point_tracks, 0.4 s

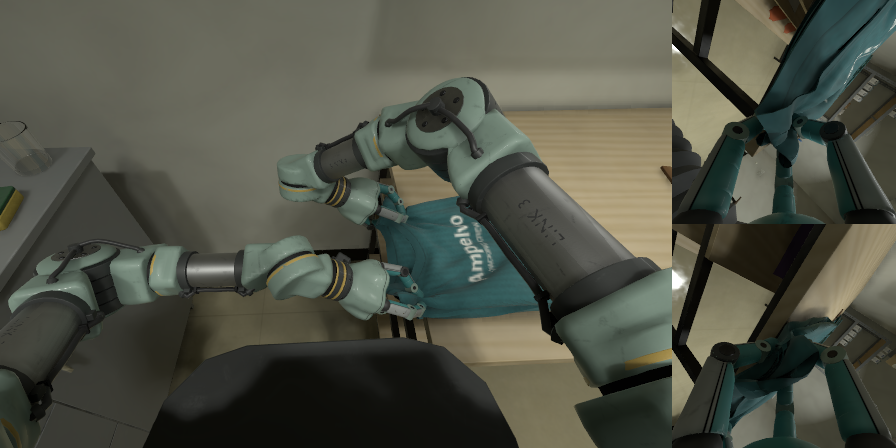R 134 -17 680, 82 27 50, 56 -59 -59, 3, tips 0 -14 143, 5 6 141, -5 5 141. L 136 135 560, 85 31 44, 22 -95 24, 6, tips 0 11 147, 10 -7 147, -8 -5 147. Base. Head -3 50. Camera 536, 0 -64 -77
0: (353.4, 197.1, 0.620)
1: (395.0, 218.1, 0.687)
2: (402.2, 211.6, 0.673)
3: (0.000, -0.014, 0.143)
4: (0.005, 0.006, 0.141)
5: (-0.005, 0.005, 0.141)
10: (357.2, 285.4, 0.508)
11: (414.9, 293.5, 0.563)
12: (412.4, 308.6, 0.557)
13: (0.000, 0.011, 0.147)
14: (0.010, -0.007, 0.147)
15: (-0.008, -0.005, 0.147)
base: (0.000, 0.000, 0.000)
head: (-0.052, 0.873)

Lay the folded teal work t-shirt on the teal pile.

0: (360.1, 181.6, 0.592)
1: (395.5, 211.6, 0.669)
2: (411.2, 198.8, 0.646)
3: (0.000, 0.011, 0.128)
4: (-0.021, -0.012, 0.117)
5: (0.021, -0.012, 0.117)
10: (367.1, 271.9, 0.472)
11: (424.5, 273.8, 0.541)
12: (416.6, 312.6, 0.524)
13: (0.000, -0.023, 0.123)
14: (-0.029, 0.017, 0.108)
15: (0.030, 0.017, 0.108)
head: (-0.050, 0.873)
